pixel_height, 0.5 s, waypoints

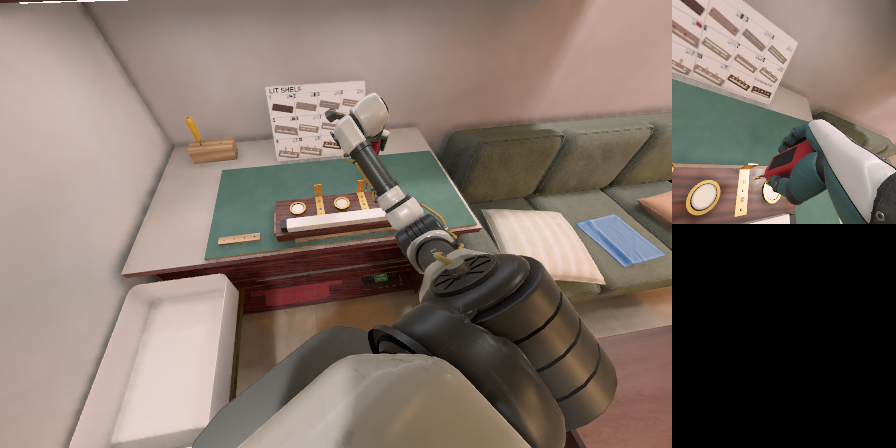R 98 480 640, 1 100 0, 30 -1 95, 34, tips 15 23 124, 21 72 125, 4 73 125, -12 72 122, -28 87 110. Base. Head -38 52. Camera 711, 0 79 61, 100 0 0

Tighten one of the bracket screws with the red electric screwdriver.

R365158224500499501485t501541482i499475492m501485495r500494498l500500500 B500500500 E500500
